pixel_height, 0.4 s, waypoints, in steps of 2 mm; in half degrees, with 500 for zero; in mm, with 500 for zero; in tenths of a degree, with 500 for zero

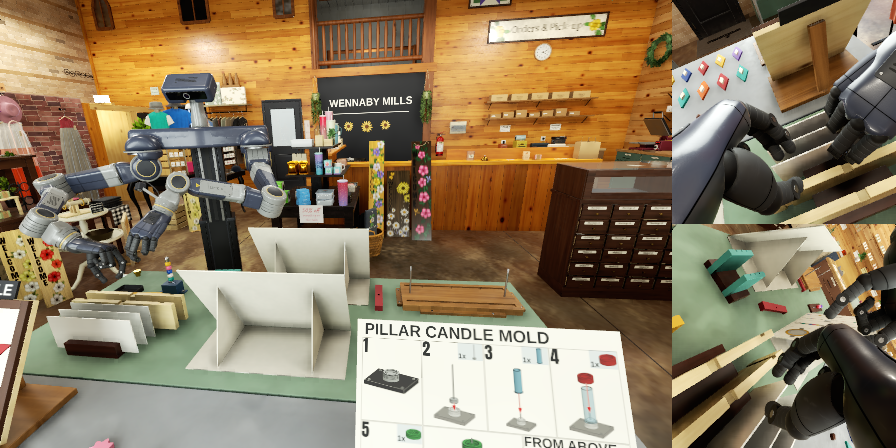R -695 413 852, 27 94 -21, 92 -19 33, 25, tips 15 27 124, 23 67 125, 6 67 125, -10 40 66, -21 39 60. L -598 348 863, -34 94 5, 13 0 99, 25, tips 15 -27 124, 23 -67 125, 6 -67 125, -10 -40 67, -21 -39 60. Base. Camera 1446, -1 30 95, 100 3 0

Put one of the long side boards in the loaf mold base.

R113282504491446505501t500500500i500500500m500499500r500500500l501500500 L139253549500500500501t500500500i500500500m500500500r500500500l501500500 B500500500
